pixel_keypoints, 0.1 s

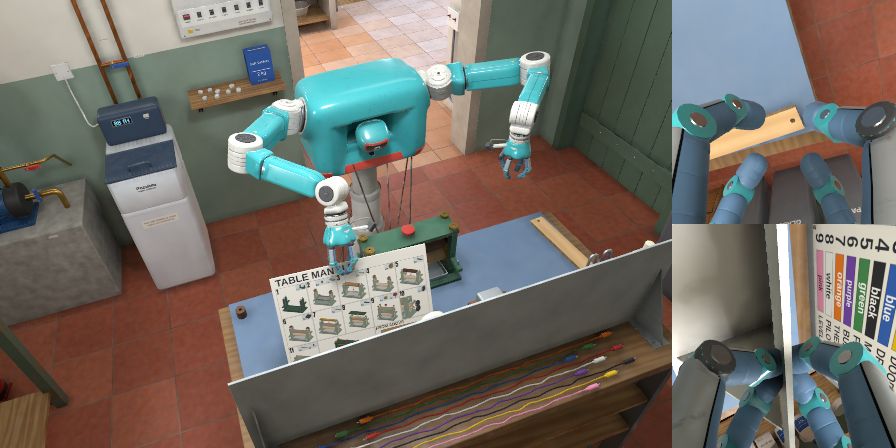R 22 123 1331, 15 97 21, -61 26 -75, 2, tips 0 -7 119, 8 0 120, 0 9 120, -8 0 120. L 573 -168 1642, 9 73 67, -70 -44 57, 35, tips 0 24 123, 24 0 123, 0 -25 123, -24 0 123. Base. Camera 1292, -8 -73 -67

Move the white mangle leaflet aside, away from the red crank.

R503512493514576490511579494t499514490i474501479m498473478r528501474 L680375500666415502683427498t500499500i500500500m500500500r500500500
